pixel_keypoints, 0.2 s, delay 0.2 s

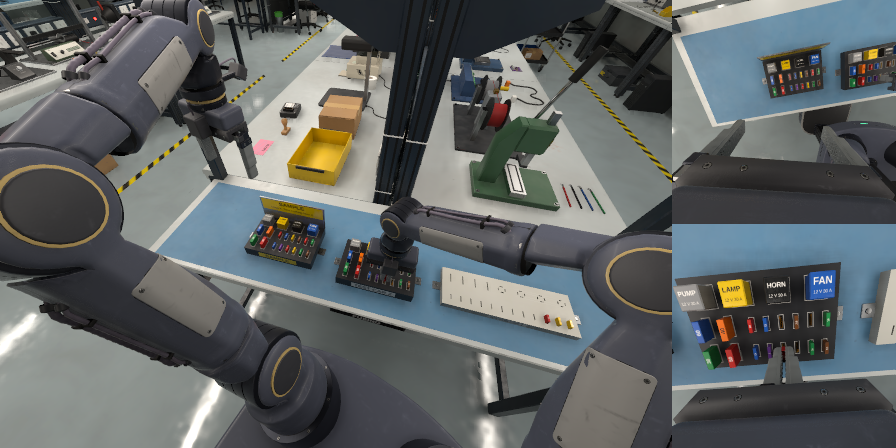R 131 136 664, 0 65 76, 96 21 -18, 4. L -218 -127 522, 0 65 76, 85 39 -34, 110. Base. Camera 650, 0 -65 -76

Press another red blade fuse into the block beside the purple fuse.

R556538506545576504551578507 L372319500 B500500500
